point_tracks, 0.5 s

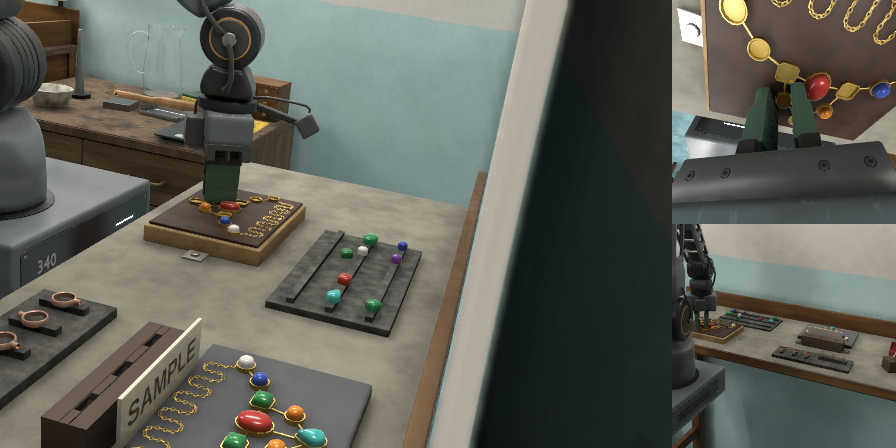R -145 -43 897, -14 93 34, 25 36 -90, 16. Camera 1166, 14 -93 -34
0: (227.4, 93.3, 0.857)
1: (217.3, 184.0, 0.913)
2: (220.5, 193.3, 0.881)

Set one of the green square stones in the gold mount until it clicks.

0: (235.3, 79.9, 0.841)
1: (224.0, 172.7, 0.899)
2: (227.9, 182.0, 0.867)
